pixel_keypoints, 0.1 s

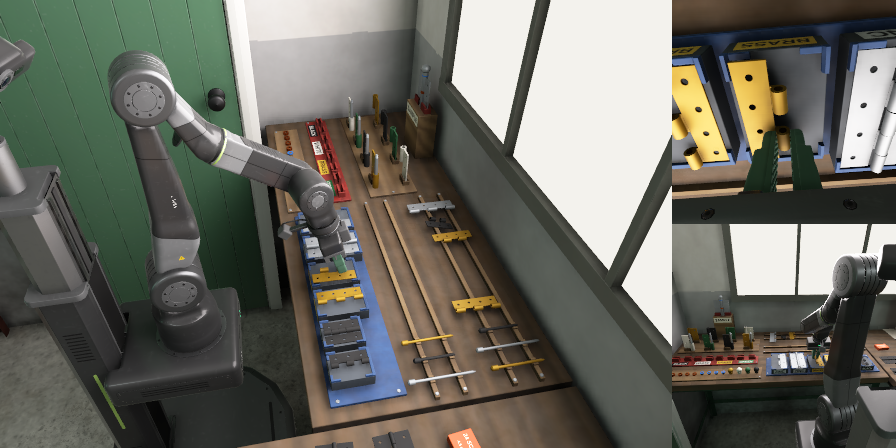R 11 94 1182, 27 70 66, -19 -63 75, 11. Base. Camera 881, -2 -77 -64

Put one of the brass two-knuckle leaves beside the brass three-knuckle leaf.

R490506502505565505503557498 B500500500
